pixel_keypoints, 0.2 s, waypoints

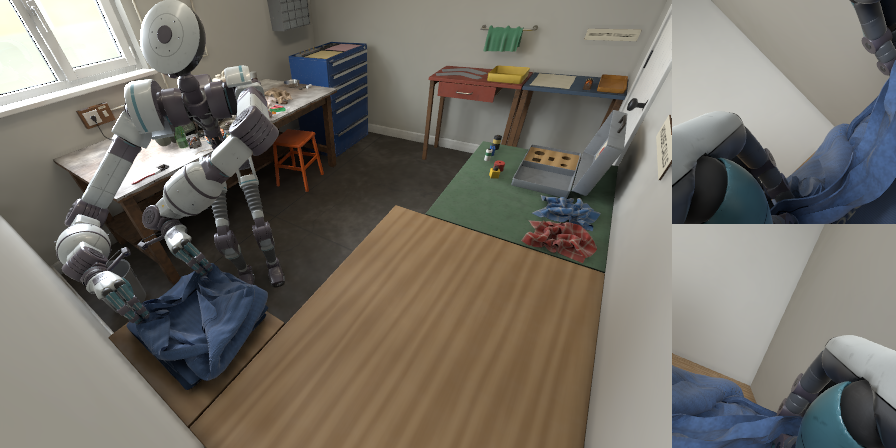R -533 246 863, 65 75 12, 41 -22 -89, 0, tips 22 53 150, 28 73 155, 6 70 153. L -419 144 988, 64 76 16, -41 16 90, 3, tips 23 -50 150, 28 -74 154, 5 -73 154. Base. Camera 797, -8 -77 -63

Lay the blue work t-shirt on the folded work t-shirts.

R274587520306633518305633518t503521491i500479491m500493497 L338526517366568511366568520t503478490i501520492m501509496 B500500500
